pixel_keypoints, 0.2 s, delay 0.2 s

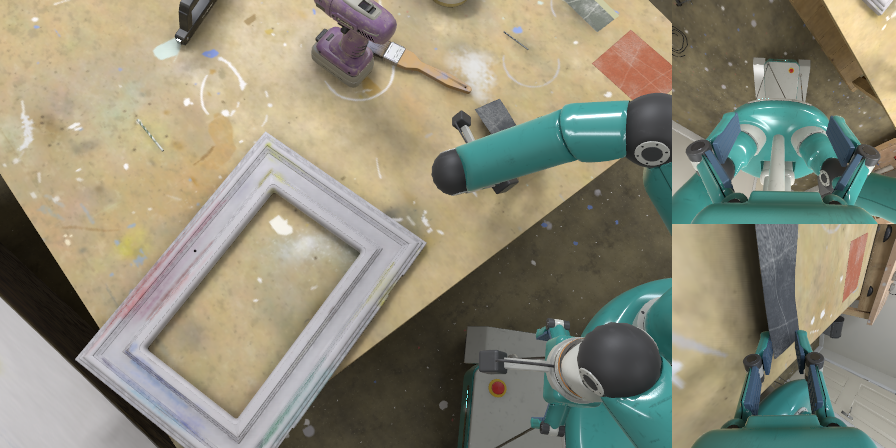R 330 -114 1216, 63 -15 76, 59 -54 -60, 26. L 261 196 857, -1 29 96, 15 -95 29, 96. Camera 1164, 1 -29 -96

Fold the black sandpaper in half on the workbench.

R644416472660422480681390480 L737718500
